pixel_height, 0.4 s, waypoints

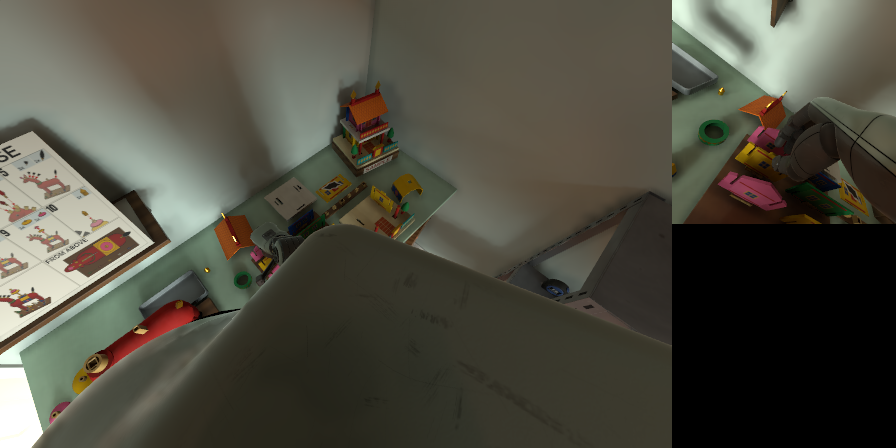R -221 782 333, -7 99 8, -68 -11 73, 14, tips 20 40 149, 30 73 150, 8 73 150, -13 48 80. Base. Head -66 61. Camera 909, 0 87 49, 100 0 0

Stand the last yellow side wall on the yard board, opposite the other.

R269251116500500500501i500500500r500500500
